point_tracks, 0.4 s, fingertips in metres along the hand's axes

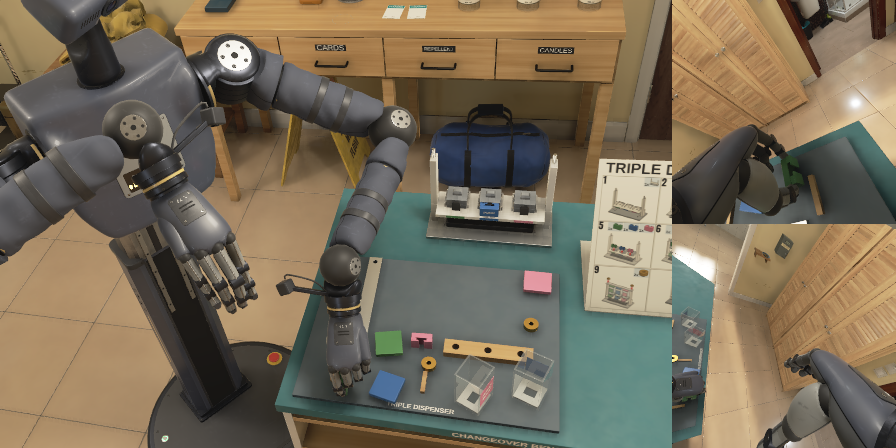R -153 64 936, 12 71 70, 63 49 -60, 96, tips 15 -12 123, 21 106 124, 4 106 125, -13 107 122, -28 104 102. L 14 285 1267, 12 71 69, 1 -70 72, 19, tips 14 -23 124, 18 -71 126, 6 -44 68, -9 -40 61, -21 -39 55. Base. Camera 1123, -12 -71 -70
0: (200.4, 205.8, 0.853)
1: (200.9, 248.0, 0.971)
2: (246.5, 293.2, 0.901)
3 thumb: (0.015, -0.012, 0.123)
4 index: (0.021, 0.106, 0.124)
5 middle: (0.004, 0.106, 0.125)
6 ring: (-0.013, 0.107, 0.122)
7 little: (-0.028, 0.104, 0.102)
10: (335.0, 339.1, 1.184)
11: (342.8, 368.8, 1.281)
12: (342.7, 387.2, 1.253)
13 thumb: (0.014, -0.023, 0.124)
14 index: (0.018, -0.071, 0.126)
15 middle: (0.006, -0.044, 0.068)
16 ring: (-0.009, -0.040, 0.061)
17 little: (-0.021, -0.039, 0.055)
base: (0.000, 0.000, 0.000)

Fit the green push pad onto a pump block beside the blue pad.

0: (200.4, 205.6, 0.853)
1: (201.0, 248.0, 0.972)
2: (246.5, 293.1, 0.902)
10: (333.0, 329.5, 1.164)
11: (341.1, 363.6, 1.256)
12: (341.0, 375.1, 1.239)
13 thumb: (0.018, -0.045, 0.118)
14 index: (0.018, -0.048, 0.119)
15 middle: (0.006, -0.044, 0.064)
16 ring: (-0.010, -0.041, 0.058)
17 little: (-0.021, -0.040, 0.052)
